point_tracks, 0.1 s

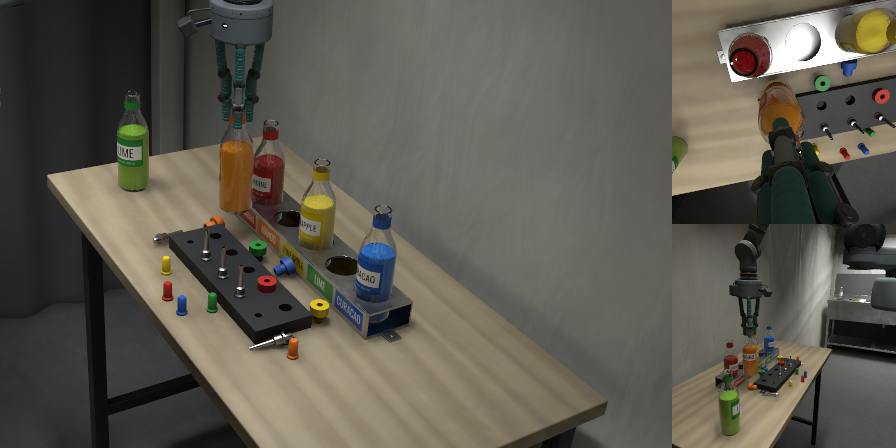R -164 -181 1616, -8 87 49, 90 27 -33, 25. Camera 883, 9 -87 -49
0: (239.1, 45.6, 1.557)
1: (224.9, 111.2, 1.623)
2: (248.6, 117.6, 1.609)

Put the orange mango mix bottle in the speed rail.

0: (248.2, 47.1, 1.549)
1: (235.0, 114.6, 1.610)
2: (255.8, 117.4, 1.607)
